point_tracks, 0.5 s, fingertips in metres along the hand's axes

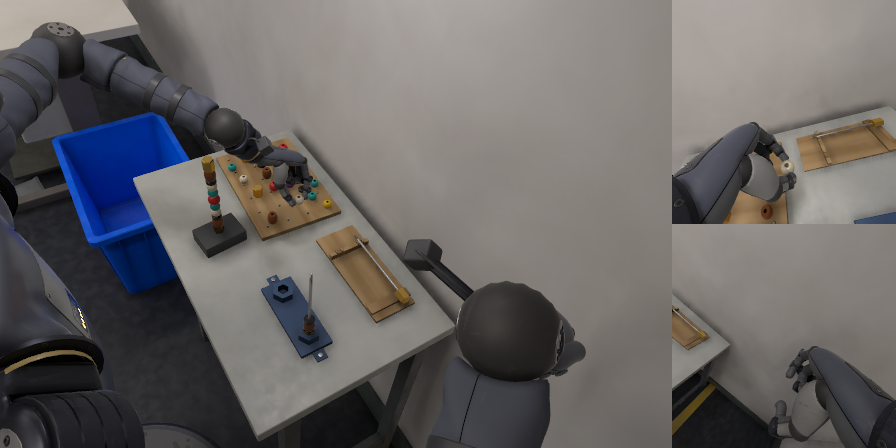R 185 155 565, -6 67 74, 78 -43 45, 21, tips 16 22 106, 17 73 107, 6 44 74, -10 40 66, -22 39 59. L -81 -57 1074, 20 85 49, -76 45 -48, 8, tips 15 -31 124, 15 -64 125, 7 -44 64, -9 -41 57, -21 -41 52. Base. Camera 895, 6 -67 -74
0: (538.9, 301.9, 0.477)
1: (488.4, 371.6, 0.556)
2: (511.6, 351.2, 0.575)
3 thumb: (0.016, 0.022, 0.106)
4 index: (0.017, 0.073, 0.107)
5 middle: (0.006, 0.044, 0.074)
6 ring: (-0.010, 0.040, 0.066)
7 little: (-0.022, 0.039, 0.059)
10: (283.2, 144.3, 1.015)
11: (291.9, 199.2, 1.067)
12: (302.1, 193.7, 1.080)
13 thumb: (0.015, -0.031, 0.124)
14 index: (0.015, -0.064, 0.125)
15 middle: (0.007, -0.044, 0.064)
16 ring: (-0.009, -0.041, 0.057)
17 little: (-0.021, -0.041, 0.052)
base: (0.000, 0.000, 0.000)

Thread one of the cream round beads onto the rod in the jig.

0: (538.0, 301.9, 0.477)
1: (487.7, 371.6, 0.556)
2: (510.9, 351.3, 0.575)
3 thumb: (0.016, 0.023, 0.106)
5 middle: (0.006, 0.044, 0.073)
6 ring: (-0.010, 0.040, 0.065)
7 little: (-0.021, 0.039, 0.059)
10: (285.0, 168.7, 0.906)
11: (298.8, 227.2, 0.960)
12: (306.9, 222.2, 0.969)
13 thumb: (0.016, -0.039, 0.122)
14 index: (0.016, -0.057, 0.123)
15 middle: (0.007, -0.045, 0.063)
16 ring: (-0.010, -0.043, 0.056)
17 little: (-0.021, -0.041, 0.051)
